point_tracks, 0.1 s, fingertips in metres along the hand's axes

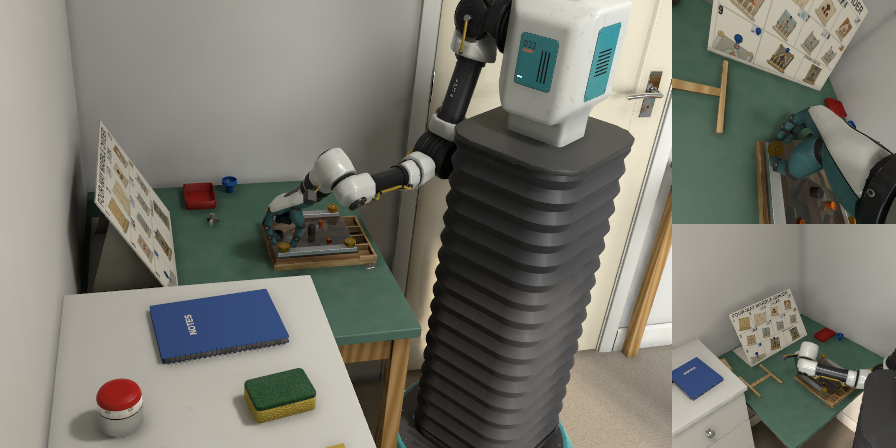R -118 35 1769, -5 87 49, -95 -20 24, 29, tips 16 25 124, 23 69 125, 6 69 125, -10 40 66, -22 39 59. Base. Camera 978, 6 -87 -49
0: (284.5, 192.0, 1.710)
1: (293.4, 240.6, 1.763)
2: (273.4, 236.3, 1.775)
3 thumb: (0.016, 0.025, 0.124)
4 index: (0.023, 0.069, 0.125)
5 middle: (0.006, 0.069, 0.125)
6 ring: (-0.010, 0.040, 0.066)
7 little: (-0.022, 0.039, 0.059)
base: (0.000, 0.000, 0.000)

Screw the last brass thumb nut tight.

0: (284.8, 195.0, 1.713)
1: (293.6, 243.0, 1.768)
2: (272.9, 239.8, 1.775)
3 thumb: (0.016, 0.026, 0.124)
